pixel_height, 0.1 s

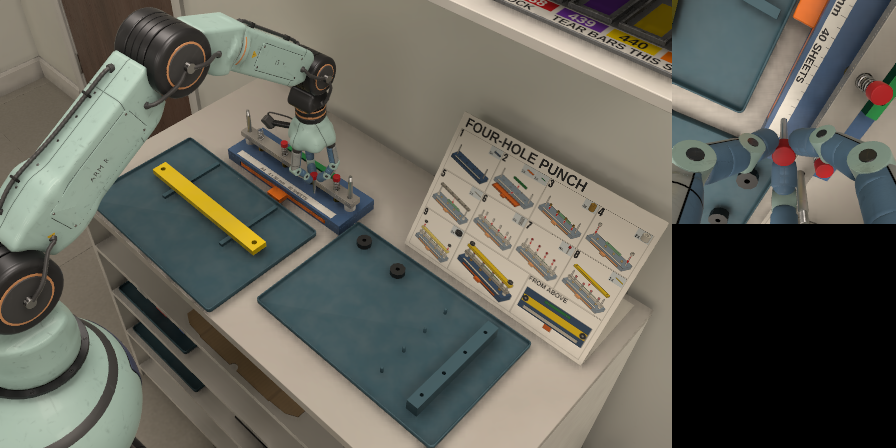R -48 1001 1087, 1 100 -1, 74 0 67, 10, tips 0 -13 146, 11 6 146, -12 7 146. Base. Camera 1125, 0 73 69, 100 0 0

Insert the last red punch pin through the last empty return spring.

R310170124501500500490t500512494i485492491m515492491
